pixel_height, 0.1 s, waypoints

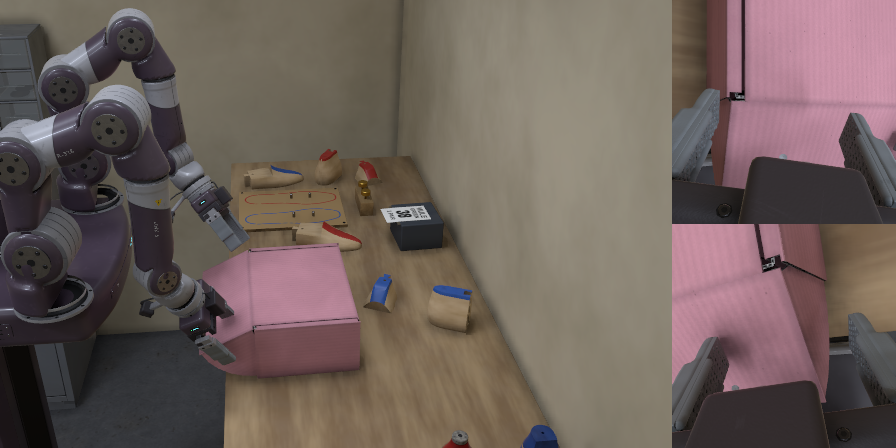R -206 850 1141, 41 84 36, 12 34 -93, 94. L -210 792 1401, 60 73 -33, -4 -38 -92, 94. Base. Camera 949, 0 47 88, 100 0 0

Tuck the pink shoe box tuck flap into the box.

R223330104492500501500 L250239172514509493500 B500499500
